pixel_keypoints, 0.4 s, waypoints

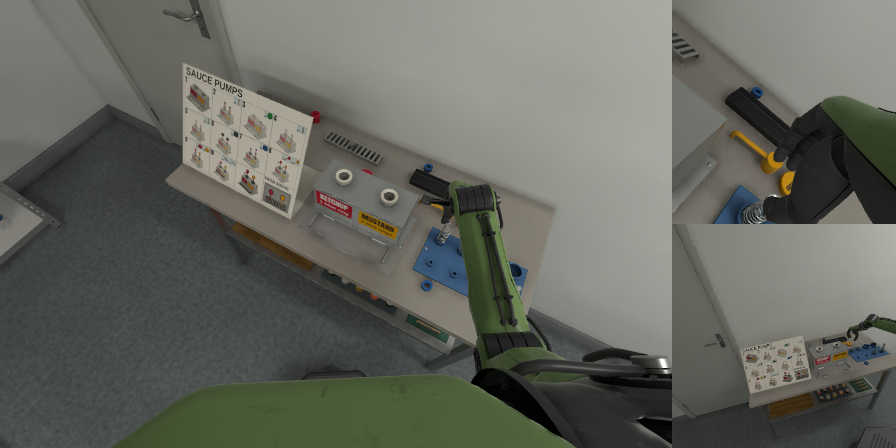R 286 -31 834, 0 50 87, 38 -80 46, 35, tips 15 22 124, 24 72 125, 6 72 125, -10 40 66. Base. Camera 865, 0 -50 -87

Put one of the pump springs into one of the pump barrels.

R631451519612503517618478516t500500500m500500500r500500499 B500500500
